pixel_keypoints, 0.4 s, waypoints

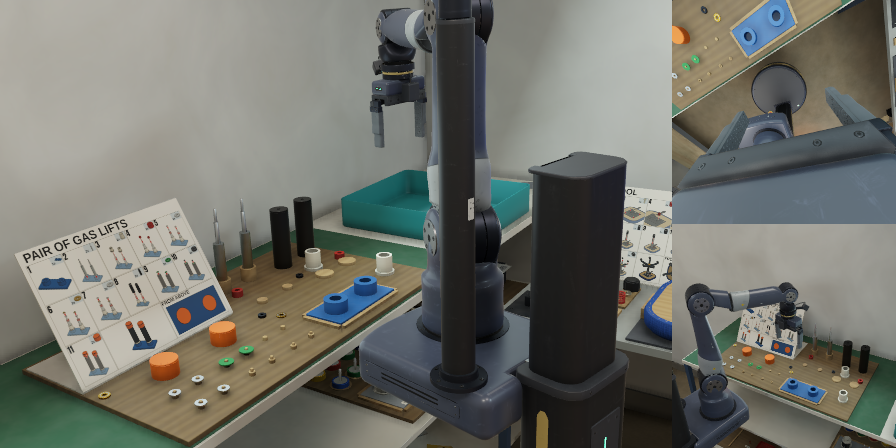R 134 -184 1630, 6 95 31, 75 -25 61, 110. Base. Camera 1589, -6 -95 -31

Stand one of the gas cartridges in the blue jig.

R561282501 B553428571
